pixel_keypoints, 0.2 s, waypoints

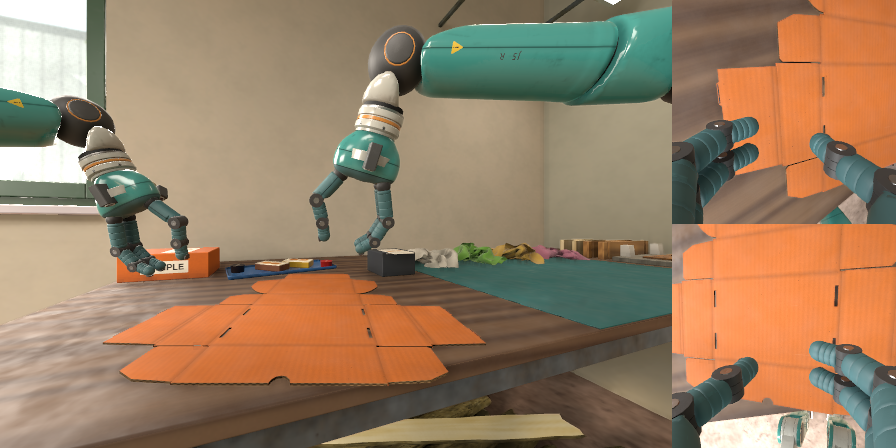R 12 19 334, -27 93 24, 96 27 7, 39, tips 0 -29 146, 12 27 147, -12 27 147. L -284 57 373, 42 89 15, 91 -41 -11, 39, tips 0 29 146, 12 -27 147, -12 -27 147. Base. Head 0 0. Camera 164, 0 -100 0

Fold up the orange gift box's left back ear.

R532397500487510499527526500t500500500i500500500m500500500 L305443538360526542329548543t500500500i500500500m500500500 B500500500
